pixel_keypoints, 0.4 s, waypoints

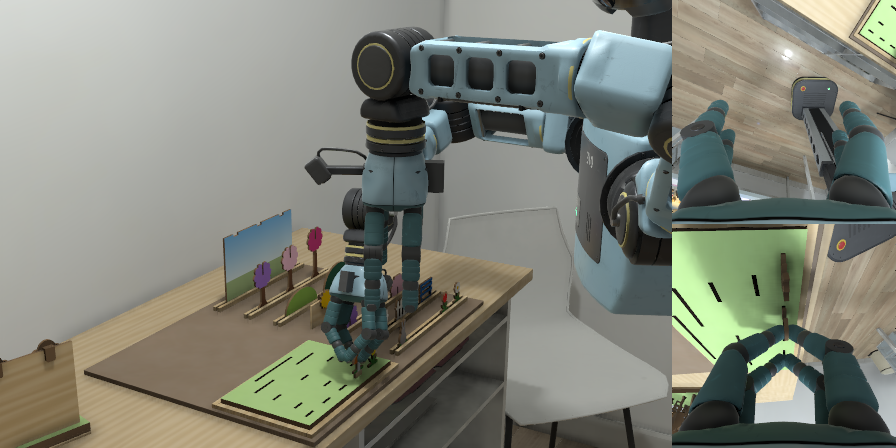R 23 197 1418, -13 99 -6, 85 8 -51, 0, tips 18 -4 130, 19 9 131, -19 6 130, -19 -4 130. L 61 53 975, 1 95 30, 11 -30 95, 112, tips 19 66 131, 19 -66 131, -19 -66 131, -19 66 131. Base. Camera 676, -1 -95 -30

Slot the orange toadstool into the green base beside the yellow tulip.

R524579501508694501520697501t500524484i500461469m500465472r500535471 L558408500560544500554609500 B500500500
